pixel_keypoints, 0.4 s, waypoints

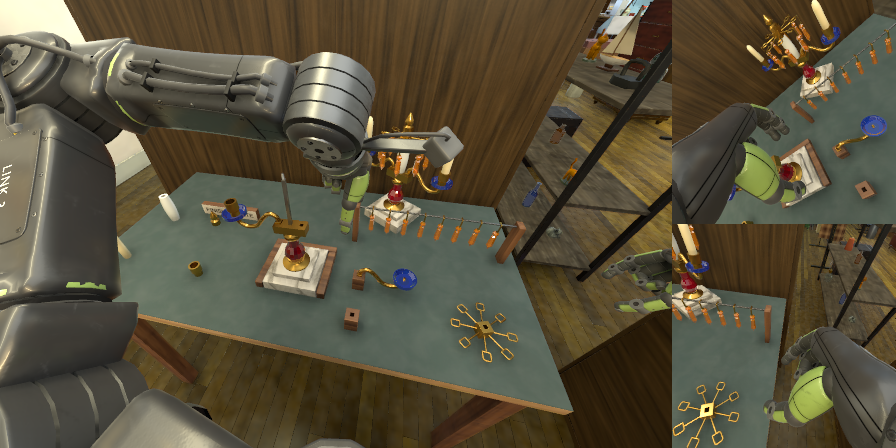R 478 109 432, -46 51 73, 41 -61 68, 34, tips 15 13 124, 16 80 126, 6 43 74, -10 40 66, -21 39 59. L 24 -24 420, -4 71 71, -22 68 -70, 64, tips 15 -7 124, 24 -86 125, 6 -86 126, -10 -40 66, -22 -39 59. Base. Head 24 42. Camera 573, 0 -74 -67

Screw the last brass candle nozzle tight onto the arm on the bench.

R876552500785612504775579496t500500500i500500500m500500500r500500500l500500500 L453367540445486550476451515t500500500i500500500m500500500r500500500l500500500 B500500500
